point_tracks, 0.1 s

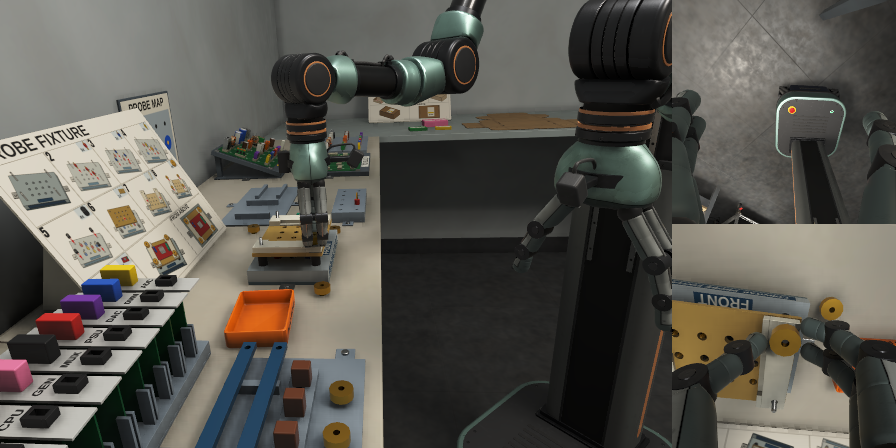R -35 13 738, 5 94 34, 10 34 -94, 27, tips 0 -22 145, 12 21 147, -12 21 147. L 260 61 475, 5 94 35, -61 -25 75, 126, tips 0 75 145, 12 -74 147, -12 -74 147. Base. Camera 348, -5 -94 -35
0: (307.5, 157.1, 0.697)
1: (312.0, 226.1, 0.760)
2: (313.7, 236.4, 0.716)
3: (0.000, -0.022, 0.145)
4: (0.012, 0.021, 0.147)
5: (-0.012, 0.021, 0.147)
10: (605.3, 167.9, 0.433)
11: (522.4, 260.1, 0.530)
12: (669.5, 309.3, 0.420)
13: (0.000, 0.075, 0.145)
14: (0.012, -0.074, 0.147)
15: (-0.012, -0.074, 0.147)
base: (0.000, 0.000, 0.000)

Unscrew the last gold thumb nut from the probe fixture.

0: (308.2, 157.1, 0.697)
1: (319.5, 226.1, 0.758)
2: (307.0, 236.3, 0.718)
10: (605.3, 167.8, 0.434)
11: (522.4, 260.0, 0.530)
12: (669.4, 309.2, 0.420)
